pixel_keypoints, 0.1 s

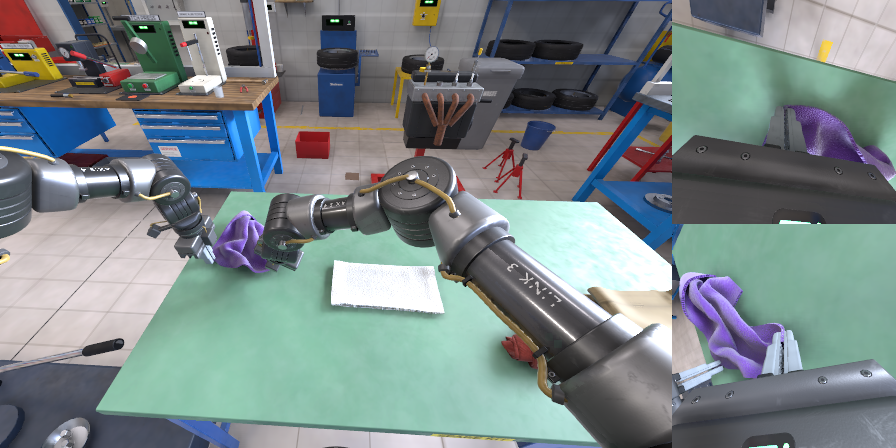R -165 96 719, -26 27 93, 89 43 13, 3. L -363 98 734, 0 69 72, 5 -72 69, 3. Base. Head 0 42. Camera 1380, 0 -74 -67

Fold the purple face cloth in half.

R443539503438548503444551502 L357509505376545508372557500
